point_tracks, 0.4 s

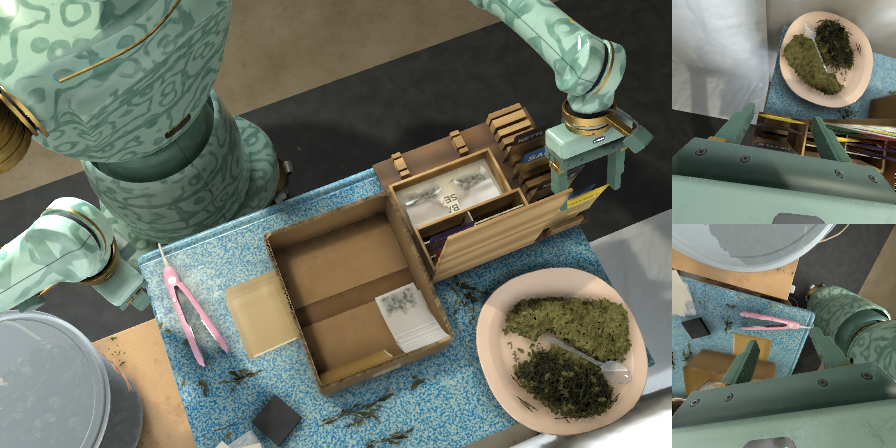R -295 80 970, -2 30 95, -77 -61 18, 72. L 377 -50 1064, 21 75 63, -93 36 -12, 78. Base. Camera 1147, -2 -34 -94
0: (92.7, 259.4, 0.855)
1: (143.8, 303.1, 0.962)
2: (95.4, 260.7, 0.978)
10: (587.7, 122.6, 0.988)
11: (557.2, 201.0, 1.058)
12: (615.3, 177.9, 1.070)
base: (0.000, 0.000, 0.000)

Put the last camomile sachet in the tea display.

0: (92.6, 259.4, 0.855)
1: (143.7, 303.0, 0.962)
2: (95.2, 260.7, 0.978)
10: (607.5, 87.9, 0.909)
11: (573.9, 174.8, 0.979)
12: (635.0, 150.7, 0.990)
